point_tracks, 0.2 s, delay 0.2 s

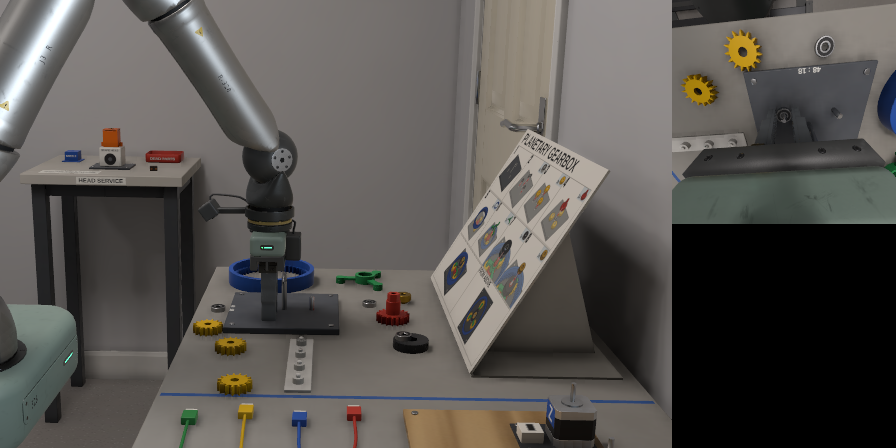R -97 123 1238, -2 97 22, -1 -22 97, 21. Base. Camera 422, 2 -97 -22
0: (268.7, 227.5, 1.212)
1: (267.4, 312.5, 1.219)
2: (269.3, 303.5, 1.258)
base: (0.000, 0.000, 0.000)

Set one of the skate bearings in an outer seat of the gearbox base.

0: (268.7, 228.1, 1.212)
1: (267.2, 314.3, 1.214)
2: (269.5, 303.0, 1.263)
